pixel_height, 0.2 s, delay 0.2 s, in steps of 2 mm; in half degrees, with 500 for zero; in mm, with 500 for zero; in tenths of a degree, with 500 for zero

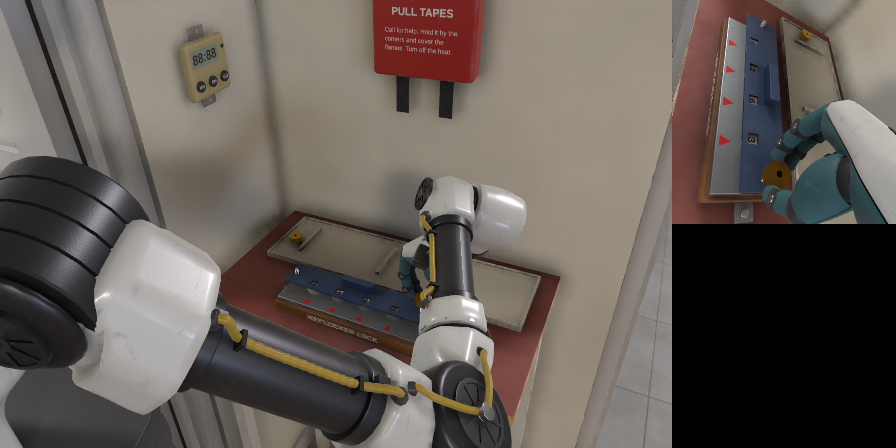R 102 579 664, 0 100 0, -58 0 81, 20, tips 15 28 124, 23 63 126, 6 63 126, -10 43 56, -22 42 51. Base. Camera 1525, -4 54 84, 100 6 0

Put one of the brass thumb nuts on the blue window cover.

R422298470500500500485t501512497i499494499m500493498r500500500l500500500 B500500500
